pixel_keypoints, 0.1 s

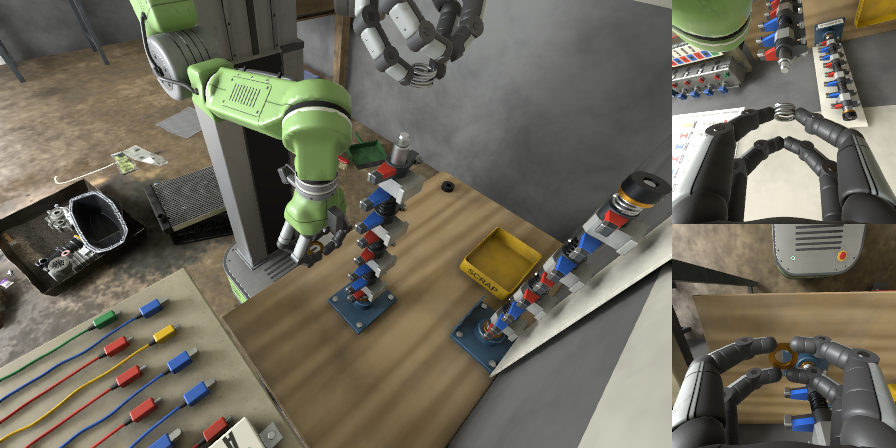R -36 47 548, -6 67 74, 74 -47 48, 12, tips 19 -14 130, 18 14 130, -18 9 130, -18 -10 130. L 84 -144 265, 25 95 17, 90 -30 33, 19, tips 18 18 147, 18 -17 146, -18 -6 142, -18 6 143. Base. Camera 1285, 5 -66 -75

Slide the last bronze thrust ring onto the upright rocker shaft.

R481465500475542506484533495t500504497i500493496m500499500r500503499 L567087502608247493586252511t500489496i499516494m500505498r500495498 B498496500
